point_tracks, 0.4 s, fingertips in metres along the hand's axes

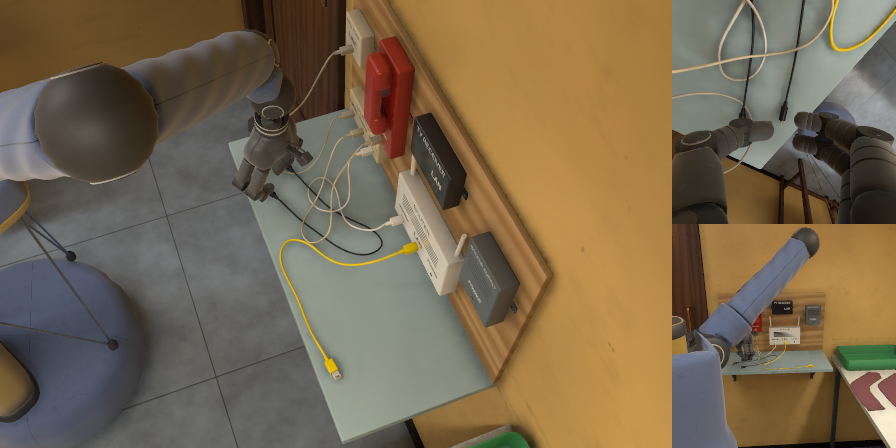R -127 -88 1449, -9 47 88, -61 67 -42, 22, tips 0 -23 159, 15 21 160, -15 22 160. Base. Camera 1238, 0 -53 -85
0: (270.1, 143.1, 1.343)
1: (276.2, 170.8, 1.458)
2: (262.1, 184.9, 1.440)
3 thumb: (0.000, -0.023, 0.159)
4 index: (0.015, 0.021, 0.160)
5 middle: (-0.015, 0.022, 0.160)
base: (0.000, 0.000, 0.000)

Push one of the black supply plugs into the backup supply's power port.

0: (272.5, 159.2, 1.379)
1: (279.5, 184.7, 1.494)
2: (264.6, 197.7, 1.478)
5 middle: (-0.015, 0.021, 0.160)
